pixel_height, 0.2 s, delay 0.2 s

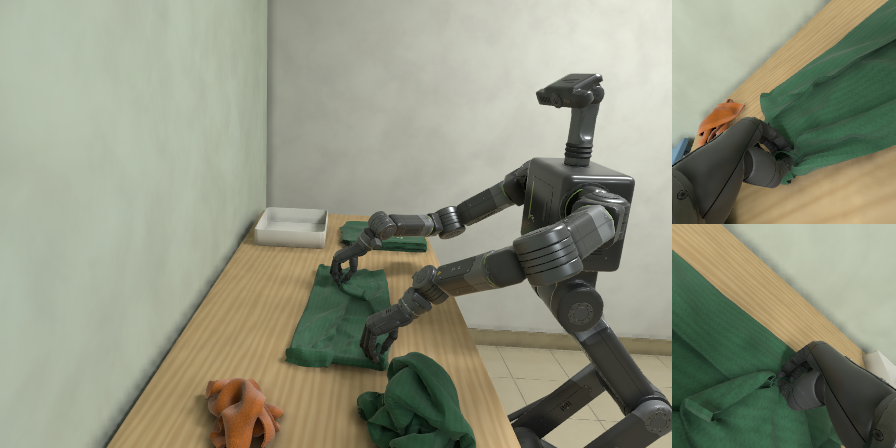R 55 646 1493, -3 100 0, -100 -3 5, 0, tips 15 48 120, 19 61 125, 3 58 125, -13 54 122, -28 56 109. L 134 648 1076, -2 100 0, 100 2 -4, 1, tips 17 -44 121, 23 -61 125, 4 -61 126, -13 -55 122, -27 -56 109. Base. Camera 678, 1 29 96, 100 -5 0

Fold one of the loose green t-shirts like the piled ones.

R342281031t505524486i501478491m501491496r500500500l500499500 L378352031500500500499t503472484i497521491m501512495r500501500l500500500 B500500500
